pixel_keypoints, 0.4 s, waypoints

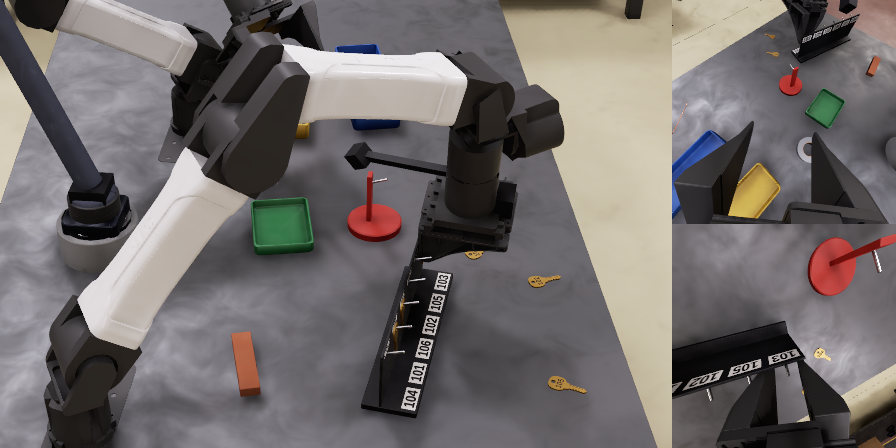R 108 25 1311, 2 65 76, 23 -74 63, 29. L -53 -214 1468, 47 88 -4, -81 42 -40, 75. Camera 868, 0 -80 -60

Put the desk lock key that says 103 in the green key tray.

R594424500586548501593508498
